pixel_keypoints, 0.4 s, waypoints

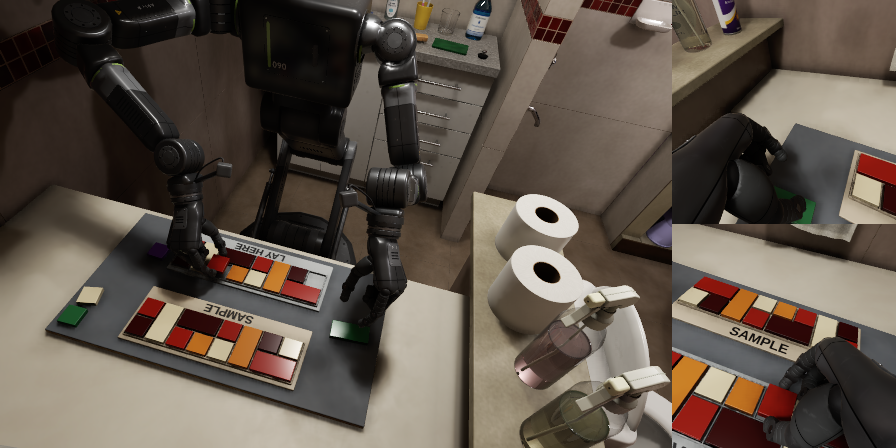R -247 79 809, 33 66 68, -26 75 -60, 20, tips 15 21 124, 15 69 125, 7 44 68, -10 41 60, -21 40 55. L 34 150 698, -52 75 41, -51 -66 56, 26, tips 15 -18 125, 15 -76 126, 7 -44 74, -10 -40 66, -21 -39 60. Base. Camera 1515, 11 -69 -72

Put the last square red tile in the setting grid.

R347507509384555504379569515t500505499i501495499m500500500r500500500l501500500 L557552500512611498524637502t500500500i500500500m500500500r500500500l500500500 B500500500
